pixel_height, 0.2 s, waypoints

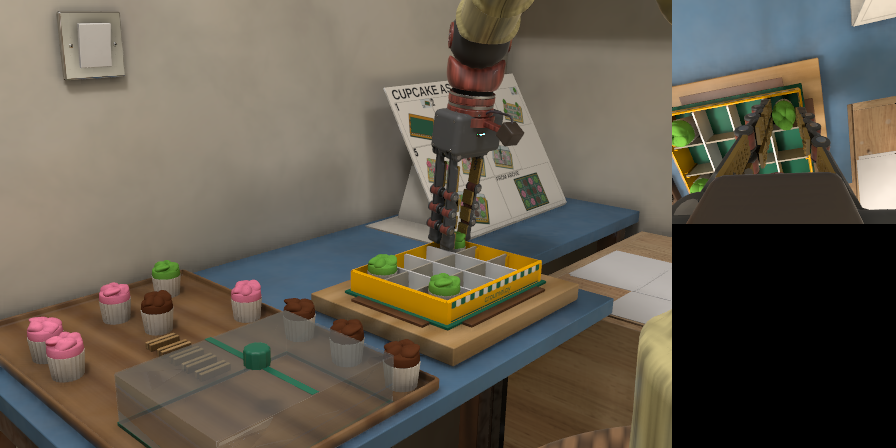R 173 308 1036, -7 99 9, 81 0 59, 32. Camera 393, 0 28 96, 100 0 0

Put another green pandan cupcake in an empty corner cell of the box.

R453229084500501500511
